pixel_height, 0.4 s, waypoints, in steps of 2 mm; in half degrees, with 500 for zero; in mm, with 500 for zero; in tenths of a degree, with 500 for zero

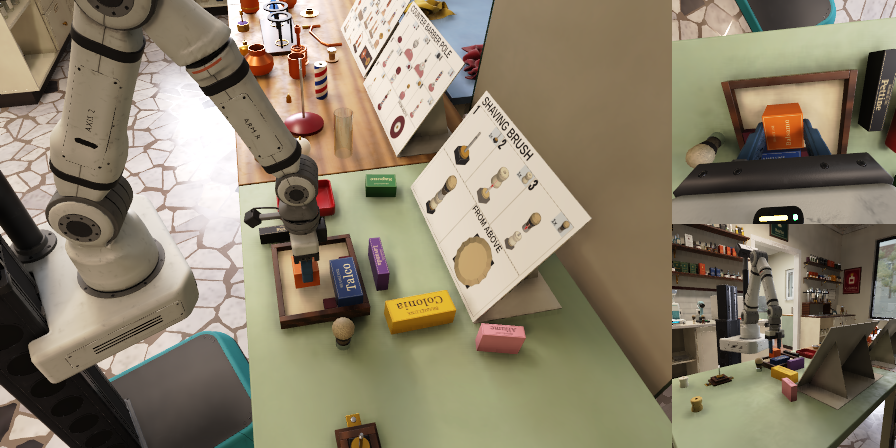R -68 730 611, 1 100 0, -18 0 98, 48. Base. Camera 1565, -1 71 71, 100 1 0

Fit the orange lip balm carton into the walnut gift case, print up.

R305267414500500500491 B500500500
